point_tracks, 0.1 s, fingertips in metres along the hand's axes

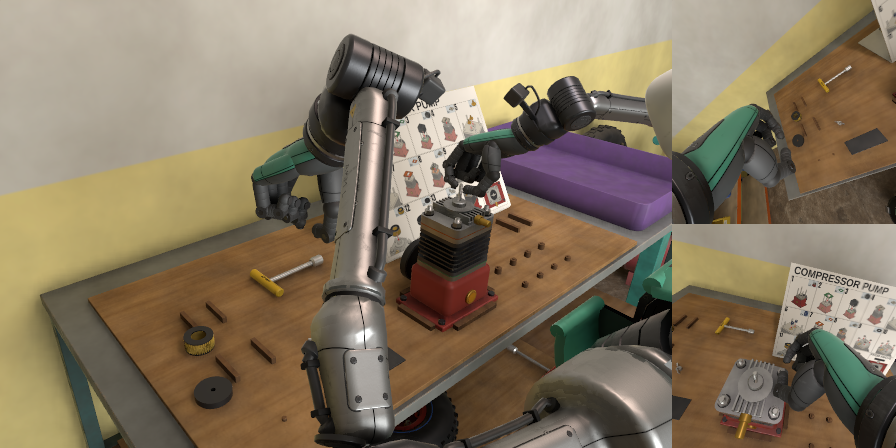R 208 -52 931, -40 89 22, -52 -41 75, 5, tips 17 32 106, 18 62 108, 7 43 74, -10 40 66, -21 39 59. L -32 14 617, -1 89 46, 70 33 -63, 7, tips 18 -31 106, 18 -63 107, 6 -43 74, -10 -40 66, -21 -39 59. Base. Camera 578, 1 -89 -46
0: (490.3, 126.6, 0.905)
1: (463.0, 195.3, 0.922)
2: (452.7, 189.7, 0.941)
3 thumb: (0.017, 0.032, 0.106)
4 index: (0.018, 0.062, 0.108)
5 middle: (0.007, 0.043, 0.074)
6 ring: (-0.010, 0.040, 0.066)
7 little: (-0.021, 0.039, 0.059)
10: (304.6, 132.0, 0.563)
11: (314.4, 239.4, 0.609)
12: (298.5, 231.2, 0.626)
13 thumb: (0.018, -0.031, 0.106)
14 index: (0.018, -0.063, 0.107)
15 middle: (0.006, -0.043, 0.074)
16 ring: (-0.010, -0.040, 0.066)
17 little: (-0.021, -0.039, 0.059)
base: (0.000, 0.000, 0.000)

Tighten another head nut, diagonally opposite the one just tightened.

0: (490.5, 120.9, 0.901)
1: (463.2, 190.1, 0.917)
2: (452.7, 184.5, 0.937)
7 little: (-0.022, 0.039, 0.059)
10: (304.6, 132.1, 0.563)
11: (314.5, 239.5, 0.609)
12: (298.5, 231.2, 0.626)
14 index: (0.017, -0.062, 0.108)
15 middle: (0.006, -0.044, 0.074)
16 ring: (-0.010, -0.041, 0.066)
